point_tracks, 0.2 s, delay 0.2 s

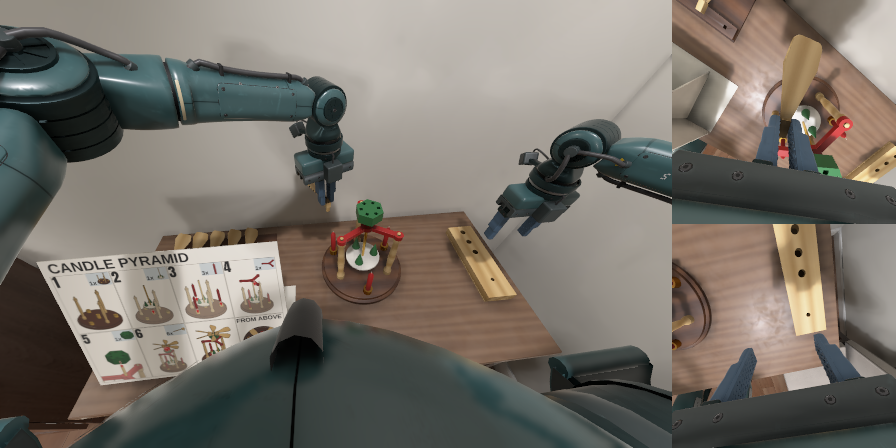R 383 16 499, 1 67 74, 99 -8 6, 70. L -24 -61 521, -1 65 76, 87 -37 33, 12. Base. Head -7 48. Camera 605, 0 -67 -74
0: (543.5, 188.2, 0.410)
1: (487.5, 232.1, 0.497)
2: (525.7, 228.6, 0.502)
10: (323.4, 150.2, 0.430)
11: (330.9, 194.3, 0.526)
12: (318.7, 198.9, 0.516)
base: (0.000, 0.000, 0.000)
head: (-0.122, 0.837)

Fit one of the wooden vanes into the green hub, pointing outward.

0: (543.6, 188.2, 0.410)
1: (487.5, 232.1, 0.496)
2: (525.7, 228.6, 0.502)
10: (364.7, 130.2, 0.394)
11: (363.3, 181.4, 0.490)
12: (353.8, 186.3, 0.479)
